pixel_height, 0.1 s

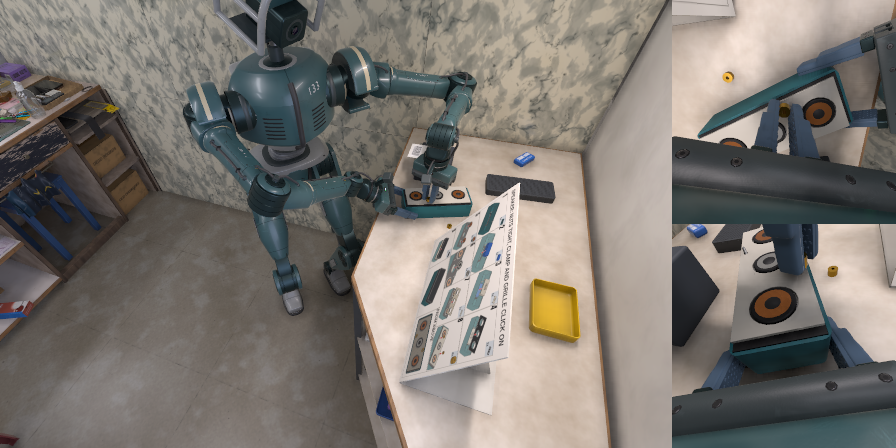R 188 813 802, 88 47 0, 0 0 -100, 80. L 231 751 774, -1 100 0, -76 -1 65, 12. Base. Camera 830, -4 74 67, 100 6 0

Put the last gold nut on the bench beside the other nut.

R410205017500500499490 L430192098500512500496 B500500500
